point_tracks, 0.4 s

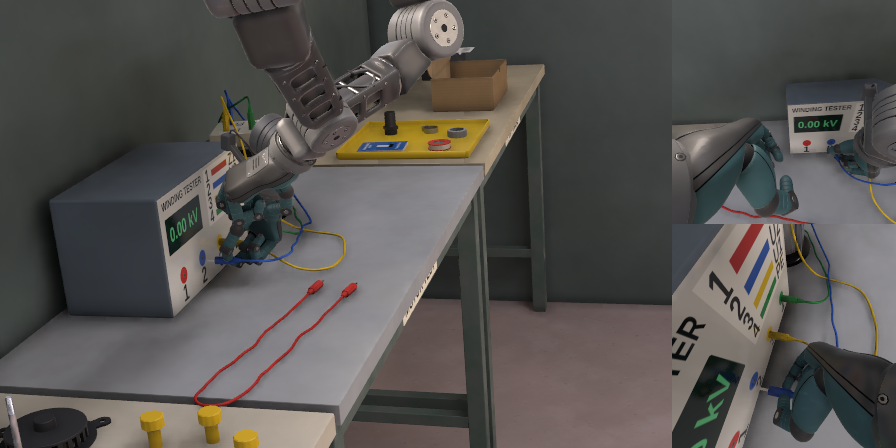R -172 66 1782, -54 83 -14, 28 33 90, 1, tips 17 35 106, 19 57 108, 6 45 63, -10 43 56. L -110 -8 1594, 7 68 73, 100 -8 -2, 12, tips 18 -27 107, 17 -66 108, 7 -44 74, -10 -40 66. Base. Camera 1422, -9 -95 -31
0: (267.8, 202.2, 1.799)
1: (224.4, 262.7, 1.772)
2: (229.2, 266.8, 1.792)
3: (0.017, 0.035, 0.106)
4: (0.019, 0.057, 0.108)
5: (0.006, 0.045, 0.063)
6: (-0.010, 0.043, 0.056)
10: (247.4, 155.9, 1.507)
11: (269.3, 216.2, 1.594)
12: (246.7, 218.1, 1.594)
13: (0.018, -0.027, 0.107)
14: (0.017, -0.066, 0.108)
15: (0.007, -0.044, 0.074)
16: (-0.010, -0.040, 0.066)
base: (0.000, 0.000, 0.000)

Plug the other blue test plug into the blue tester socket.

0: (265.5, 199.8, 1.799)
1: (220.7, 259.9, 1.778)
2: (226.0, 263.7, 1.796)
3: (0.018, 0.040, 0.103)
4: (0.019, 0.052, 0.106)
6: (-0.010, 0.042, 0.056)
10: (247.4, 155.8, 1.507)
11: (269.3, 216.2, 1.594)
12: (246.7, 218.1, 1.594)
13: (0.018, -0.028, 0.107)
14: (0.017, -0.066, 0.107)
16: (-0.010, -0.040, 0.067)
